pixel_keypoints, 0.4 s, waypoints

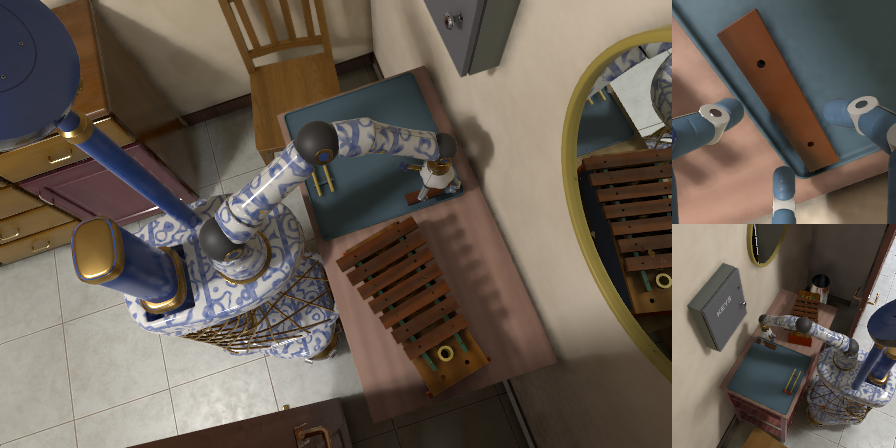R 286 -106 1420, 11 31 94, 67 -73 16, 63, tips 0 -40 147, 34 20 146, -34 19 147. Base. Camera 1400, -11 -31 -94

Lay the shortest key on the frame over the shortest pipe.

R599427523586467521605434522t500500500i499500500m500500500 B500500500
